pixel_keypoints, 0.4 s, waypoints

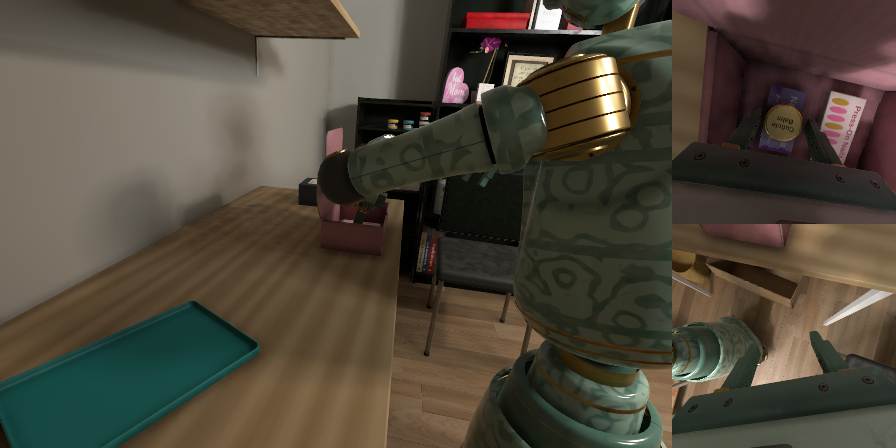R 417 -134 1039, -50 85 16, -26 -33 91, 70. L 54 11 910, -30 88 37, 22 -31 92, 61. Base. Camera 1109, 5 -94 -34

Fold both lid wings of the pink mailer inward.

R659380500 L537419484 B500500500
